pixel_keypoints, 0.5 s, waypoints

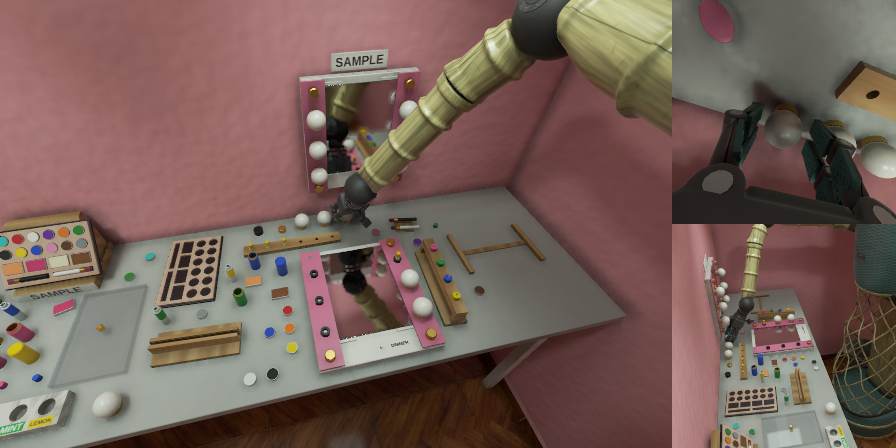R 33 -36 1011, -13 23 96, -97 19 -18, 62. Camera 1541, 0 -70 -72

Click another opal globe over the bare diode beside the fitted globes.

R516466500517480498501484503
